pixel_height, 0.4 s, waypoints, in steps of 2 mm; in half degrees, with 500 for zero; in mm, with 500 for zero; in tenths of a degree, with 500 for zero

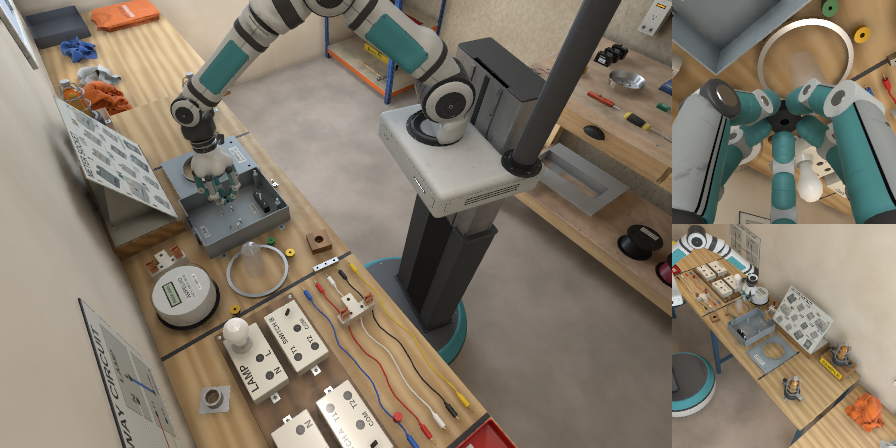R -297 783 718, 12 98 -18, 55 -22 -81, 20, tips 0 -18 146, 17 -7 146, 11 14 146, -11 14 146, -16 -6 146. Base. Camera 1889, 0 78 62, 100 0 0

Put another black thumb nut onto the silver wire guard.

R223195553500500500485t499512494i487506493m490488491r510486490l512502494 B510380499
